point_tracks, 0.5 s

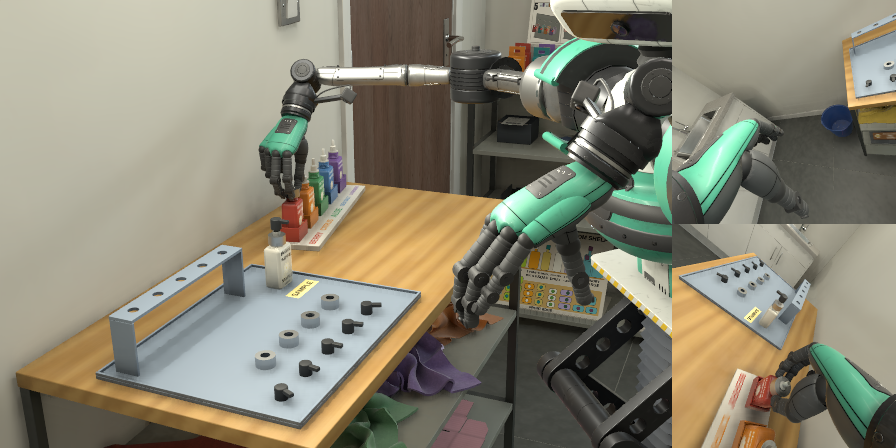R -85 -67 1719, 4 94 34, -45 32 -83, 25, tips 15 26 124, 24 65 125, 6 65 126, -10 41 66, -21 39 59. L 177 71 841, 3 94 34, 99 -8 13, 96, tips 15 12 123, 21 -106 124, 4 -106 125, -13 -107 122, -28 -104 102. Base. Camera 636, -3 -94 -34
0: (287.5, 127.0, 1.678)
1: (296.5, 184.7, 1.738)
2: (285.0, 191.5, 1.701)
3: (0.015, 0.026, 0.124)
4: (0.024, 0.065, 0.125)
5: (0.006, 0.065, 0.126)
6: (-0.010, 0.041, 0.066)
7: (-0.021, 0.039, 0.059)
10: (529.1, 176.0, 0.800)
11: (582.4, 292.5, 0.849)
12: (463.8, 304.2, 0.834)
13: (0.015, 0.012, 0.123)
14: (0.021, -0.106, 0.124)
15: (0.004, -0.106, 0.125)
16: (-0.013, -0.107, 0.122)
17: (-0.028, -0.104, 0.102)
base: (0.000, 0.000, 0.000)

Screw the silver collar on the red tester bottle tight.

0: (287.7, 127.5, 1.679)
1: (297.0, 186.8, 1.729)
2: (285.3, 190.1, 1.713)
3: (0.016, 0.036, 0.121)
4: (0.023, 0.061, 0.125)
5: (0.006, 0.059, 0.123)
6: (-0.010, 0.041, 0.062)
7: (-0.021, 0.039, 0.056)
10: (528.9, 176.0, 0.800)
11: (582.3, 292.4, 0.849)
12: (463.7, 304.2, 0.834)
